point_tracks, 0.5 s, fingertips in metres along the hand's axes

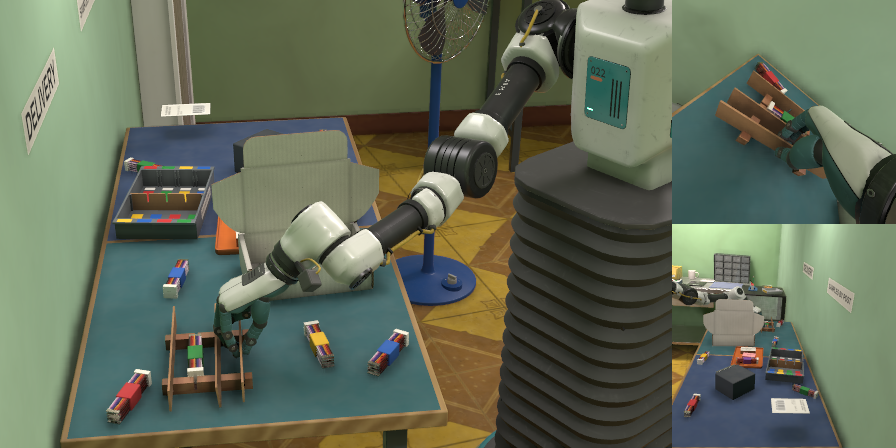R -146 189 1497, -9 89 44, -99 -3 -14, 0, tips 15 42 124, 24 53 125, 7 53 125, -10 43 56, -20 38 54. Base. Camera 881, -1 -89 -46
0: (244.1, 278.0, 1.444)
1: (247.0, 345.6, 1.498)
2: (234.0, 345.5, 1.496)
3 thumb: (0.015, 0.042, 0.124)
4 index: (0.024, 0.053, 0.125)
5 middle: (0.007, 0.053, 0.125)
6 ring: (-0.010, 0.043, 0.056)
7 little: (-0.020, 0.038, 0.054)
base: (0.000, 0.000, 0.000)

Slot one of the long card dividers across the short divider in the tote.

0: (222.2, 217.6, 1.450)
1: (227.6, 286.2, 1.507)
2: (214.6, 286.2, 1.504)
3 thumb: (0.020, 0.077, 0.105)
4 index: (0.020, 0.038, 0.118)
5 middle: (0.005, 0.037, 0.115)
7 little: (-0.020, 0.038, 0.055)
